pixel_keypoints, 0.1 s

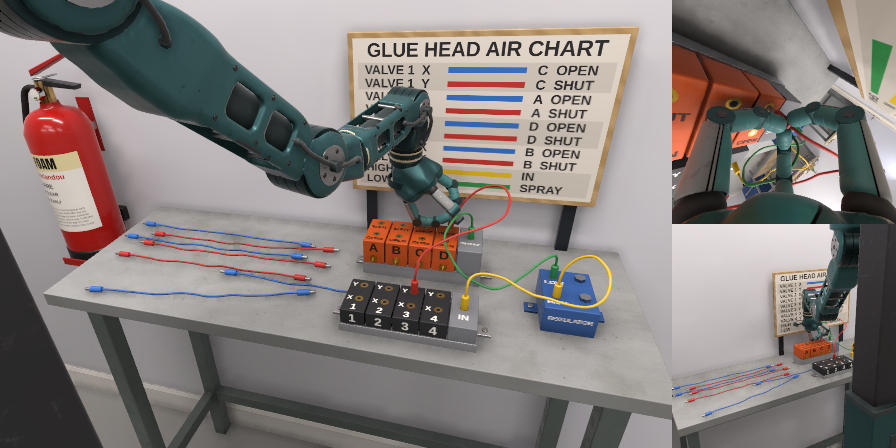R 227 -6 882, 68 68 29, 71 -51 -48, 6, tips 0 -7 130, 11 7 136, -12 7 136. Base. Camera 534, -5 -87 -48

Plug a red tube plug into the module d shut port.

R575429503610499501619490504t500500501i490495492m509494492 B500500500
